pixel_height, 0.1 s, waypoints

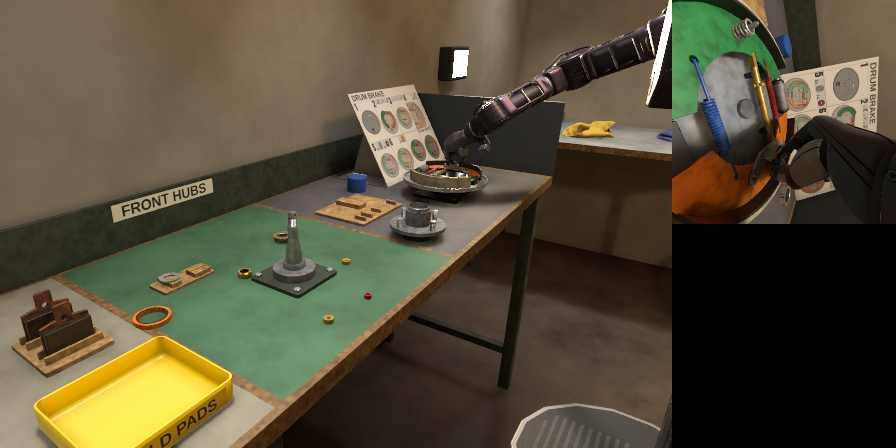R 352 333 1359, 23 83 51, -91 0 40, 2, tips 12 30 104, 13 50 105, 5 38 52, -9 35 47, -18 35 43. Base. Camera 412, 0 36 93, 100 0 0

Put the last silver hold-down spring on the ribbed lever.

R455162079500500500498t500502499i500497499m500500500r500500500l501499501 B500500500
